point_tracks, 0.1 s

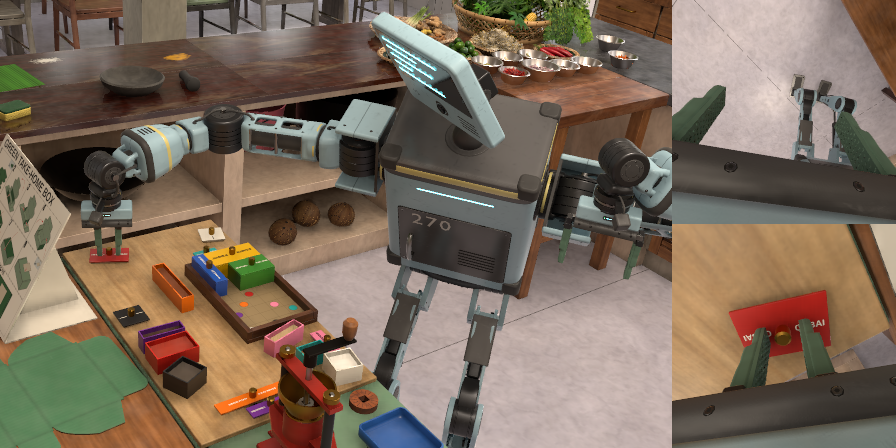R -531 60 1953, -9 86 50, -98 2 -22, 30. L 485 74 1567, -10 87 47, -94 -24 25, 110. Base. Camera 1875, 9 -87 -48
0: (105.7, 203.9, 1.894)
1: (119.1, 248.4, 1.959)
2: (96.8, 248.9, 1.948)
10: (609.9, 205.8, 1.510)
11: (558.7, 253.6, 1.583)
12: (629.1, 271.2, 1.550)
base: (0.000, 0.000, 0.000)

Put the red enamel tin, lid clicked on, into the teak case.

0: (105.7, 203.9, 1.894)
1: (112.5, 248.5, 1.956)
2: (103.5, 248.8, 1.951)
